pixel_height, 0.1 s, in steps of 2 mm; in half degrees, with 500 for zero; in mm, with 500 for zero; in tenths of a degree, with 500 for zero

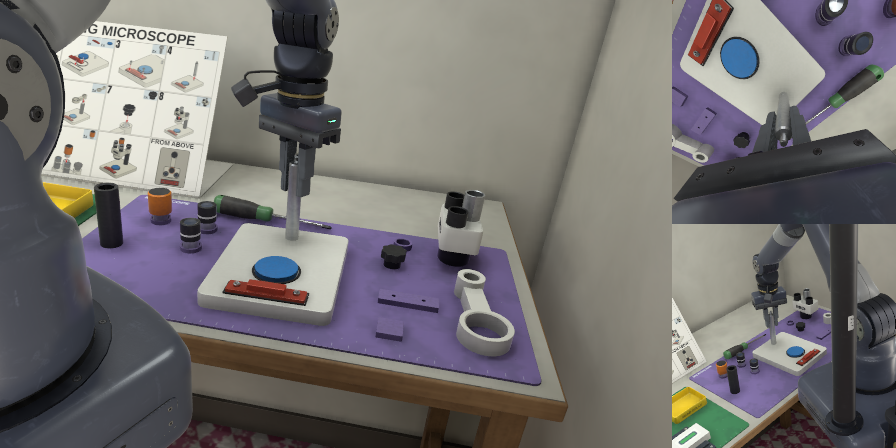R -32 287 721, 0 100 0, -78 0 63, 19. Base. Camera 1177, 4 43 90, 100 -9 0

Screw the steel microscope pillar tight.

R294183446500555500490
